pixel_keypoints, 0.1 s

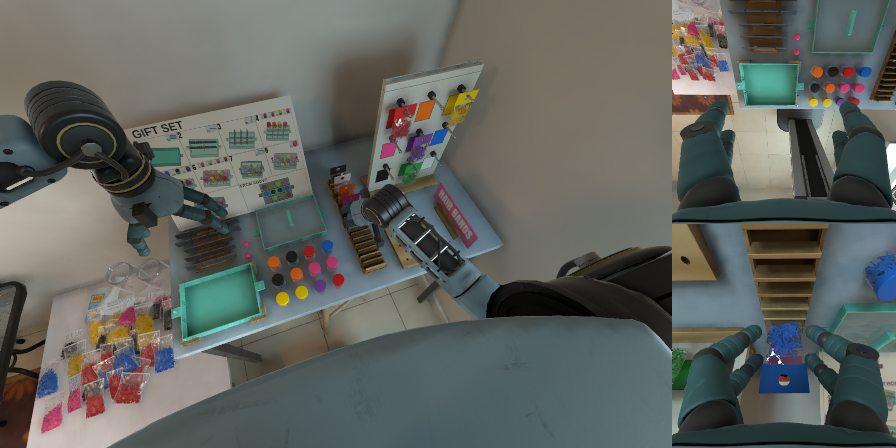R 64 -30 755, -16 3 99, -95 28 -16, 45, tips 19 -31 131, 19 30 131, -19 32 131, -19 -32 132. L -264 10 467, 0 50 87, 95 -28 16, 112, tips 19 66 131, 19 -66 131, -19 -66 131, -19 66 131. Base. Camera 722, 0 -50 -87

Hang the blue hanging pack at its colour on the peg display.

R547459455544462463520472461t500500500i500501500m500499500r500502500 B500500500
